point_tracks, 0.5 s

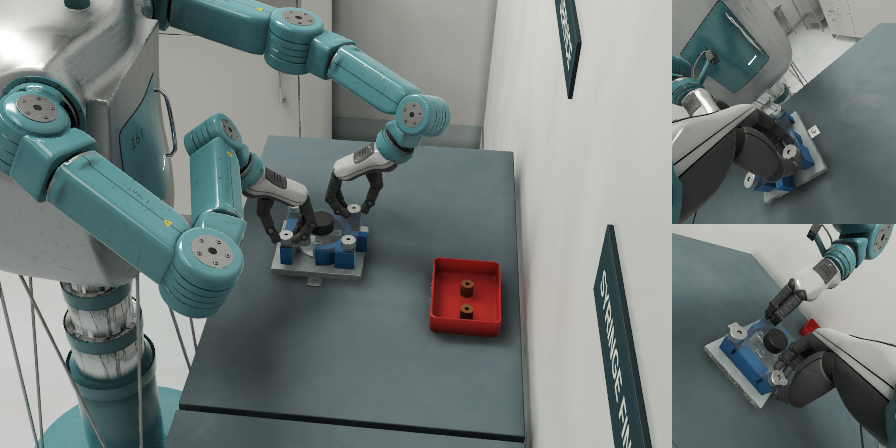R -83 16 1611, 0 79 61, 100 -3 4, 17, tips 9 30 123, 24 63 125, 7 62 125. L 33 -28 1670, -1 79 61, 100 1 0, 18, tips 19 -30 124, 24 -65 126, 6 -62 125. Base. Camera 1062, 0 -80 -61
0: (282.5, 173.2, 1.538)
1: (273.9, 233.2, 1.610)
2: (296.3, 232.4, 1.612)
3: (0.009, 0.030, 0.123)
4: (0.024, 0.063, 0.125)
5: (0.007, 0.062, 0.125)
10: (355.5, 148.4, 1.597)
11: (364.9, 207.0, 1.670)
12: (342.8, 206.8, 1.670)
13: (0.019, -0.030, 0.124)
14: (0.024, -0.065, 0.126)
15: (0.006, -0.062, 0.125)
base: (0.000, 0.000, 0.000)

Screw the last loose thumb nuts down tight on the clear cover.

0: (282.3, 155.3, 1.514)
1: (267.2, 217.5, 1.585)
2: (302.7, 215.8, 1.589)
3: (0.013, 0.019, 0.123)
4: (0.024, 0.075, 0.125)
5: (0.007, 0.075, 0.125)
10: (355.3, 148.2, 1.598)
11: (363.2, 201.2, 1.684)
12: (345.1, 212.3, 1.658)
13: (0.018, -0.028, 0.124)
14: (0.024, -0.069, 0.126)
15: (0.006, -0.066, 0.125)
